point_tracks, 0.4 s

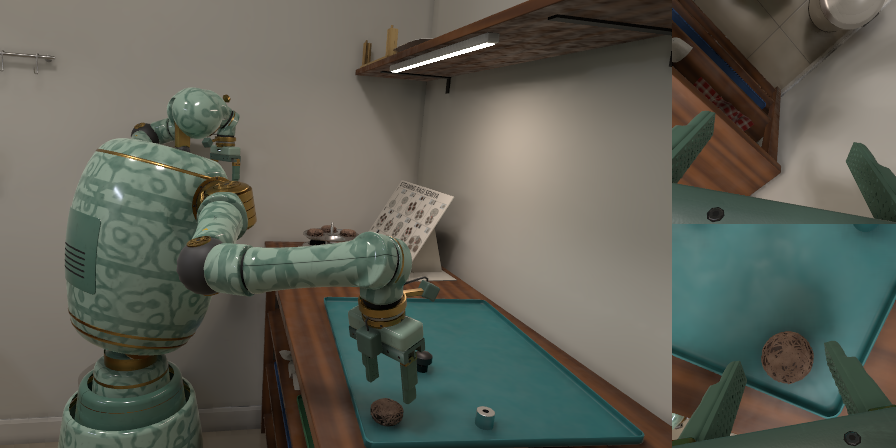R 84 246 764, 12 93 36, 67 19 -72, 66. L -375 -141 1665, -6 98 19, -72 -18 67, 110. Base. Camera 450, 6 -98 -19
0: (382.7, 315.2, 0.721)
1: (369.2, 370.5, 0.795)
2: (410.8, 394.2, 0.733)
10: (224.4, 145.3, 1.642)
11: (212.8, 178.9, 1.709)
12: (235.0, 183.6, 1.622)
base: (0.000, 0.000, 0.000)

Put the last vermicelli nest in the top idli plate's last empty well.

0: (382.1, 324.4, 0.724)
1: (368.7, 378.7, 0.798)
2: (410.1, 403.0, 0.736)
10: (224.4, 145.3, 1.642)
11: (212.8, 178.9, 1.708)
12: (235.0, 183.6, 1.622)
